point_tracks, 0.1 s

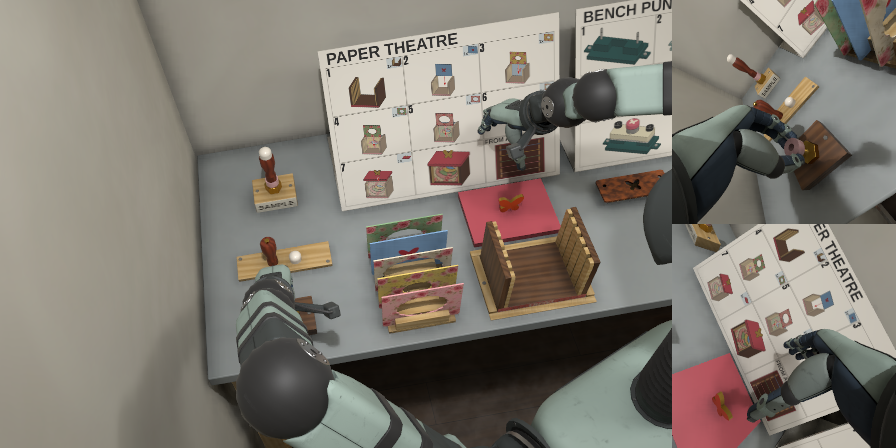R 281 -132 1168, 8 57 82, -51 -68 52, 81, tips 13 -10 103, 18 89 104, 3 90 105, -11 90 102. L -81 130 1131, 8 57 82, 17 80 -57, 16, tips 12 -22 104, 20 -51 105, 5 -51 105, -9 -36 47. Base. Camera 1856, -8 -57 -82
0: (510.3, 93.9, 1.070)
1: (520.3, 164.2, 1.142)
2: (482.5, 127.1, 1.194)
3: (0.013, -0.010, 0.103)
4: (0.018, 0.089, 0.104)
5: (0.003, 0.090, 0.105)
6: (-0.011, 0.090, 0.102)
10: (274.4, 264.2, 1.033)
11: (286.9, 312.0, 1.120)
12: (284.0, 292.9, 1.141)
13: (0.012, -0.022, 0.104)
14: (0.020, -0.051, 0.105)
15: (0.005, -0.051, 0.105)
16: (-0.009, -0.036, 0.047)
base: (0.000, 0.000, 0.000)

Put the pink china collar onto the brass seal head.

0: (510.2, 94.0, 1.070)
1: (520.2, 164.2, 1.142)
2: (482.5, 127.1, 1.194)
10: (274.7, 265.9, 1.036)
11: (286.5, 309.6, 1.128)
12: (284.8, 298.2, 1.141)
13: (0.014, -0.037, 0.100)
14: (0.019, -0.044, 0.103)
15: (0.005, -0.044, 0.102)
